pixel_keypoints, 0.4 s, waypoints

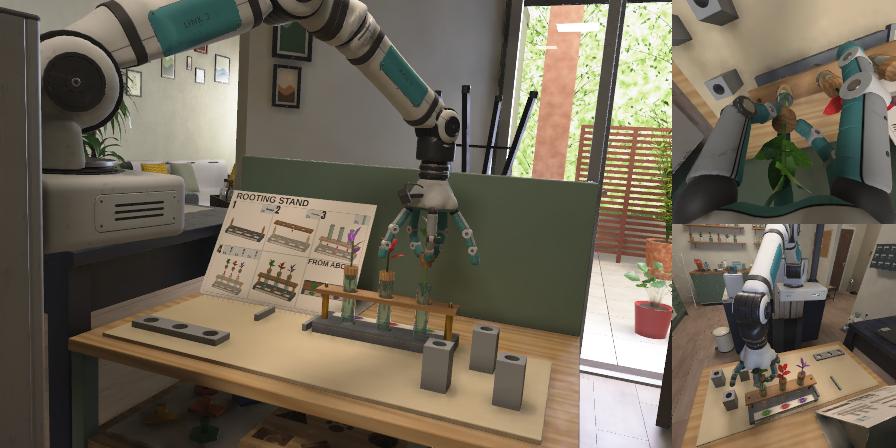R 184 59 1136, -6 99 14, 9 -13 99, 26, tips 0 -19 146, 89 -29 145, 13 17 146, -13 17 146, -89 -29 145. Base. Camera 1282, 6 -99 -15

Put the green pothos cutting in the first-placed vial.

R592480505589571511588566498t500512494i500500500m494491495r506491495l500500500 B500500500
